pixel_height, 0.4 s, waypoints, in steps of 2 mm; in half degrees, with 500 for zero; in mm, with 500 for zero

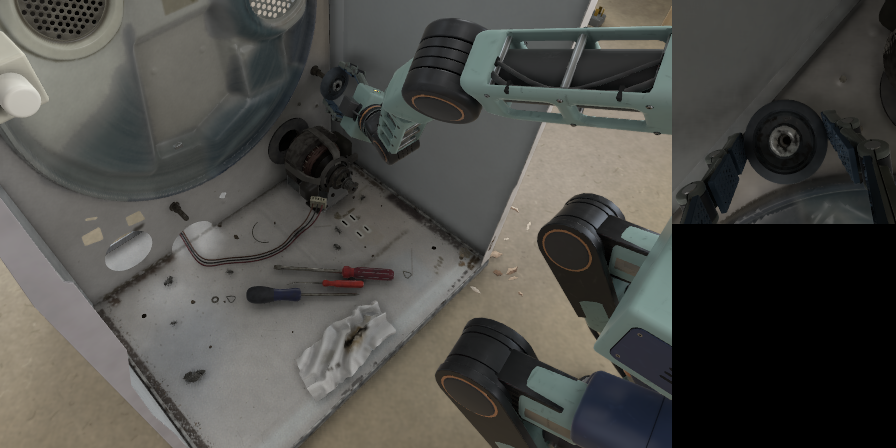R 2 711 935, -37 25 90, -41 82 -40, 74. Camera 1020, 0 79 61, 100 0 0

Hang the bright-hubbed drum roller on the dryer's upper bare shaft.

R334083155501500500491
